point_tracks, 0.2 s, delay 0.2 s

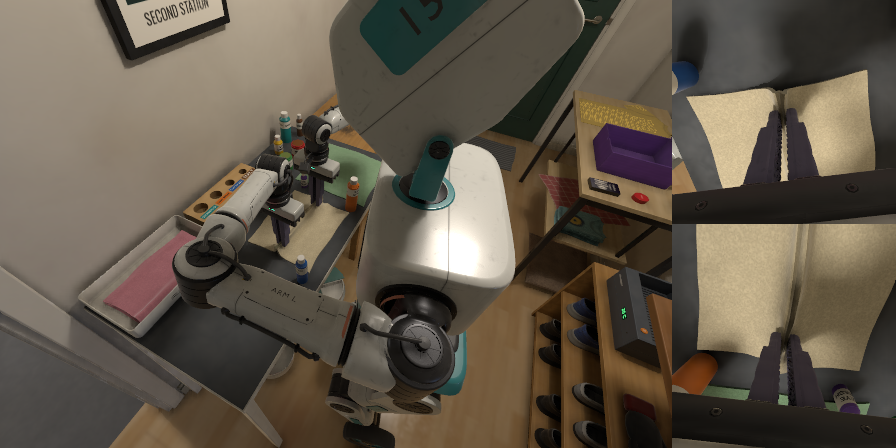R -64 -76 985, -5 65 75, -88 -38 27, 8. L -153 47 872, -5 65 76, -88 -39 28, 7. Base. Camera 728, 5 -66 -75
0: (315.5, 170.7, 0.894)
1: (319.2, 201.2, 0.981)
2: (311.7, 198.0, 0.989)
10: (277.9, 210.8, 0.781)
11: (278.1, 237.3, 0.875)
12: (285.9, 241.1, 0.868)
base: (0.000, 0.000, 0.000)

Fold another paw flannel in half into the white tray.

0: (315.4, 153.4, 0.844)
1: (318.7, 186.9, 0.932)
2: (310.8, 183.5, 0.939)
10: (275.9, 193.5, 0.732)
11: (275.5, 223.3, 0.826)
12: (283.1, 227.0, 0.820)
